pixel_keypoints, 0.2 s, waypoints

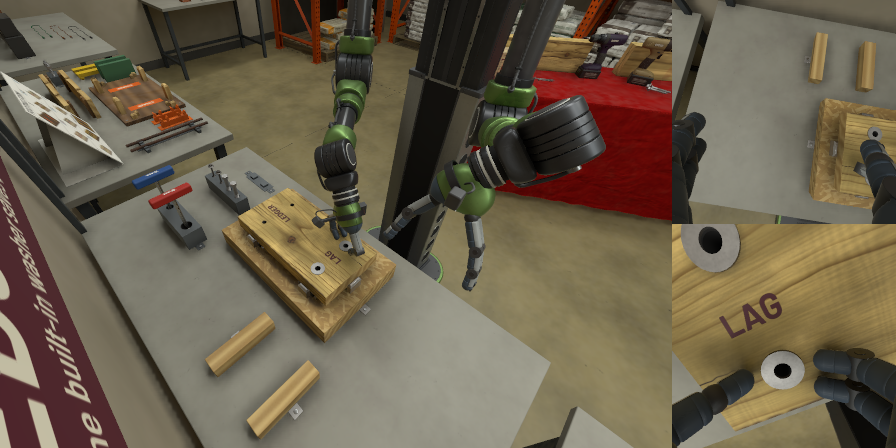R 25 56 784, -2 68 73, -43 -67 61, 44, tips 0 -31 129, 12 30 131, -12 30 131. L 152 49 494, -32 86 40, -77 -48 43, 126, tips 0 75 145, 12 -73 147, -12 -74 147. Base. Camera 1525, 2 -68 -73

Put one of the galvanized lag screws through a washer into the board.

R511476487515541485502512492t500500500i500500500m500500500 L627444500t500500500i500500499m500500500 B500500500
